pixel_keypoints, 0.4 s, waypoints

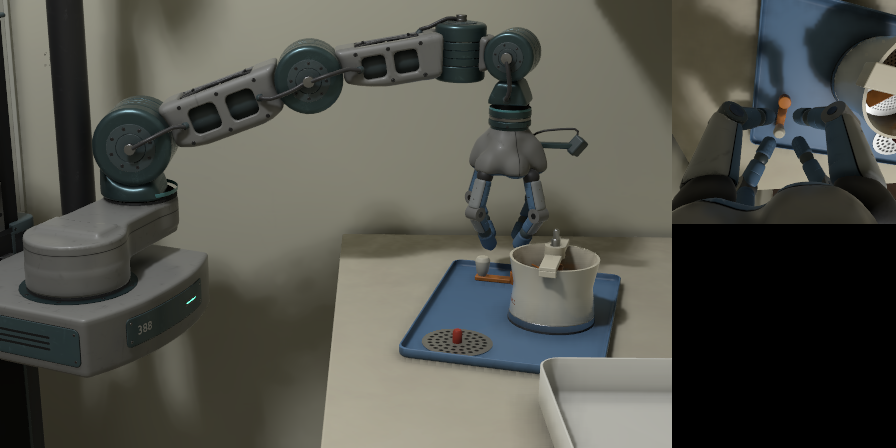R 244 15 1614, 0 96 29, -78 18 -60, 40, tips 0 -29 158, 29 0 157, 0 29 158, -29 0 157. Camera 564, 0 -96 -29

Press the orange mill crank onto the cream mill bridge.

R685428503693540503668552504t500500500i500500500m500500500r500500500
